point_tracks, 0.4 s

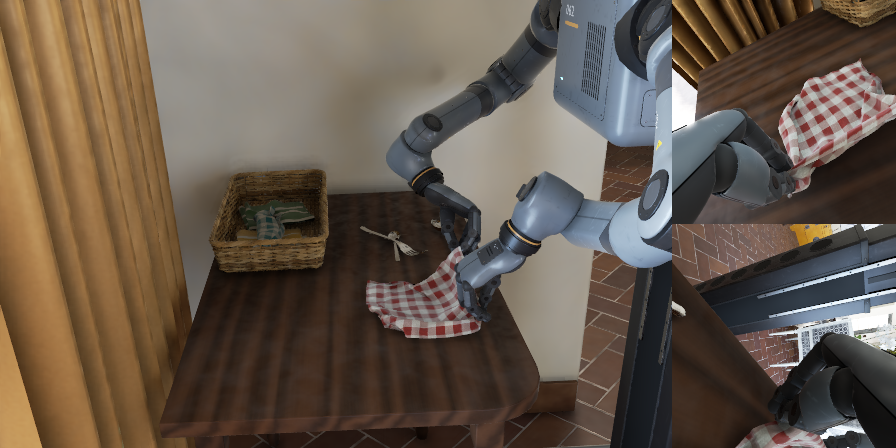R 236 55 1305, -6 98 -19, 97 1 -25, 0, tips 13 45 123, 23 46 123, 6 55 128, -13 49 121. L 242 132 1128, 17 79 58, 98 -20 -1, 0, tips 17 -47 123, 24 -58 127, 6 -50 126, -13 -48 121. Base. Camera 648, -4 -92 -40
0: (459.2, 191.1, 1.328)
1: (452.2, 251.5, 1.307)
2: (462.7, 251.7, 1.302)
3: (0.013, 0.045, 0.123)
4: (0.023, 0.046, 0.123)
5: (0.006, 0.055, 0.128)
6: (-0.013, 0.049, 0.121)
10: (477.0, 246.4, 1.058)
11: (486.6, 301.0, 1.128)
12: (474.8, 303.5, 1.128)
13: (0.017, -0.047, 0.123)
14: (0.024, -0.058, 0.127)
15: (0.006, -0.050, 0.126)
16: (-0.013, -0.048, 0.121)
base: (0.000, 0.000, 0.000)

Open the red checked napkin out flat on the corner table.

0: (473.8, 200.8, 1.338)
1: (467.0, 260.9, 1.317)
2: (477.8, 261.2, 1.312)
3: (0.021, 0.075, 0.107)
4: (0.022, 0.030, 0.115)
5: (0.006, 0.038, 0.119)
6: (-0.013, 0.046, 0.119)
10: (493.9, 258.5, 1.068)
11: (504.1, 312.5, 1.136)
12: (492.4, 315.1, 1.136)
13: (0.021, -0.074, 0.108)
14: (0.022, -0.030, 0.115)
15: (0.006, -0.038, 0.120)
